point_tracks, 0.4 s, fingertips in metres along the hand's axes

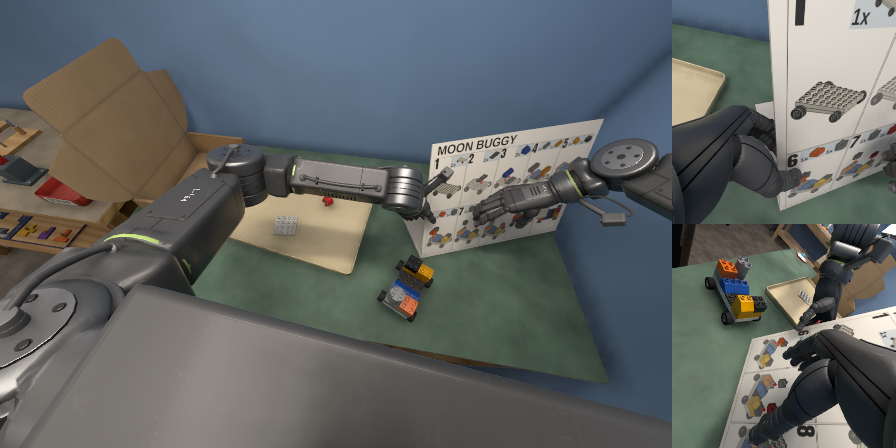R 376 -3 518, 0 52 86, -99 -10 6, 80, tips 13 -7 104, 18 85 106, 3 85 106, -11 86 102, -23 82 89. L 232 -16 558, 71 55 45, 18 47 -86, 19, tips 13 -25 104, 20 -56 105, 5 -56 104, -8 -34 55, -18 -33 50. Camera 581, 0 -52 -86
0: (537.6, 188.1, 0.415)
1: (520.2, 223.9, 0.515)
2: (475.3, 219.7, 0.521)
3 thumb: (0.013, -0.007, 0.104)
4 index: (0.018, 0.085, 0.106)
5 middle: (0.003, 0.085, 0.106)
6 ring: (-0.011, 0.086, 0.102)
7 little: (-0.023, 0.082, 0.089)
10: (400.4, 186.5, 0.504)
11: (432.4, 220.0, 0.541)
12: (424.1, 213.1, 0.575)
13 thumb: (0.013, -0.025, 0.104)
14 index: (0.020, -0.056, 0.105)
15 middle: (0.005, -0.056, 0.104)
16 ring: (-0.008, -0.034, 0.055)
17 little: (-0.018, -0.033, 0.050)

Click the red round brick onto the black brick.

0: (537.6, 188.1, 0.415)
1: (520.2, 223.9, 0.515)
2: (475.2, 219.7, 0.521)
3 thumb: (0.013, -0.007, 0.105)
4 index: (0.018, 0.086, 0.105)
5 middle: (0.003, 0.086, 0.106)
7 little: (-0.023, 0.085, 0.087)
10: (400.5, 186.6, 0.504)
11: (431.9, 219.6, 0.544)
12: (424.8, 213.7, 0.572)
13 thumb: (0.013, -0.027, 0.104)
14 index: (0.020, -0.053, 0.105)
15 middle: (0.005, -0.053, 0.105)
16 ring: (-0.008, -0.034, 0.056)
17 little: (-0.017, -0.033, 0.050)
